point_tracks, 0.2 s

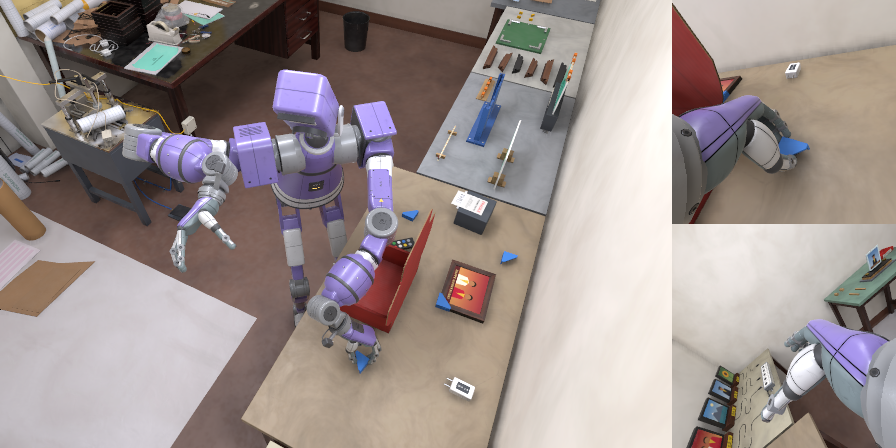R -292 69 998, 43 86 -26, -90 38 -24, 96, tips 15 -12 123, 21 106 124, 4 106 125, -13 107 122. L 76 388 1277, 2 83 56, -99 8 -8, 29, tips 16 -25 124, 24 -69 125, 6 -69 125, -10 -40 62. Base. Camera 1269, 1 -64 -77
0: (186.9, 208.2, 1.029)
1: (229.9, 243.8, 1.012)
2: (180.2, 264.1, 0.984)
3: (0.015, -0.012, 0.123)
4: (0.021, 0.106, 0.124)
5: (0.004, 0.106, 0.125)
6: (-0.013, 0.107, 0.122)
10: (362.0, 329.1, 1.209)
11: (353.0, 358.8, 1.275)
12: (369.9, 357.0, 1.278)
13: (0.016, -0.025, 0.124)
14: (0.024, -0.069, 0.125)
15: (0.006, -0.069, 0.125)
16: (-0.010, -0.040, 0.062)
base: (0.000, 0.000, 0.000)

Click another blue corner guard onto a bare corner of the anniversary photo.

0: (187.0, 208.1, 1.029)
1: (229.9, 243.7, 1.012)
2: (180.2, 264.0, 0.984)
10: (362.4, 325.8, 1.196)
11: (355.9, 355.6, 1.262)
12: (367.7, 354.4, 1.265)
13: (0.016, -0.030, 0.124)
14: (0.023, -0.067, 0.125)
15: (0.006, -0.065, 0.124)
16: (-0.010, -0.041, 0.059)
